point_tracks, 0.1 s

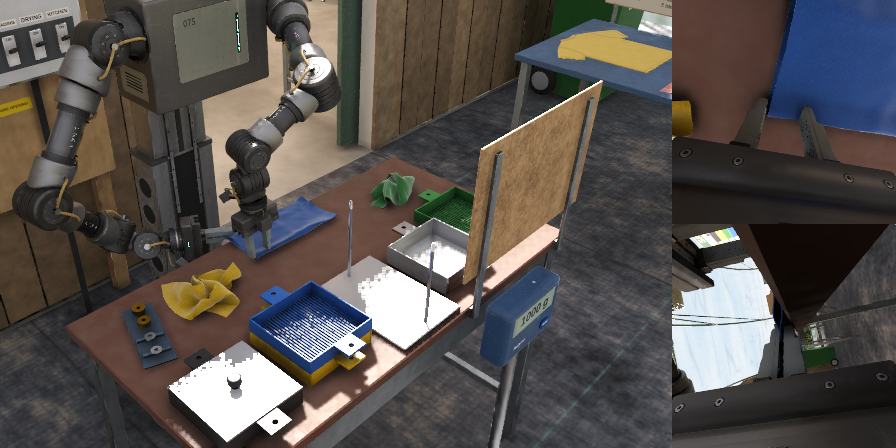R -280 24 1844, 96 -13 24, -2 83 56, 3. L -192 61 1766, 4 80 59, 70 -45 56, 39. Base. Camera 1049, 1 -83 -55
0: (181.4, 238.7, 1.816)
1: (227.7, 228.8, 1.838)
2: (228.2, 235.9, 1.850)
10: (252.9, 208.2, 1.694)
11: (267.1, 241.9, 1.782)
12: (249.3, 252.9, 1.749)
base: (0.000, 0.000, 0.000)

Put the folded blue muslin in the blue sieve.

0: (181.4, 238.6, 1.815)
1: (227.7, 229.2, 1.839)
2: (228.2, 235.5, 1.850)
10: (252.9, 208.8, 1.695)
11: (267.1, 242.4, 1.783)
12: (249.3, 253.4, 1.750)
